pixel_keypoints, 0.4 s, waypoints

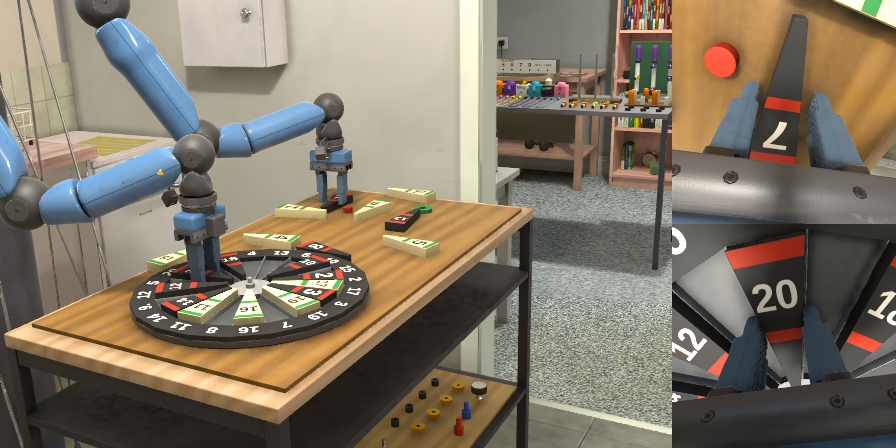R -244 90 1555, 5 96 29, 52 -27 81, 32. L -8 -64 2062, 4 96 28, -90 -8 42, 42. Base. Camera 569, -5 -96 -29

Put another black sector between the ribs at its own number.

R364478500357579496381562504 L494389500488459498504460501 B500500500
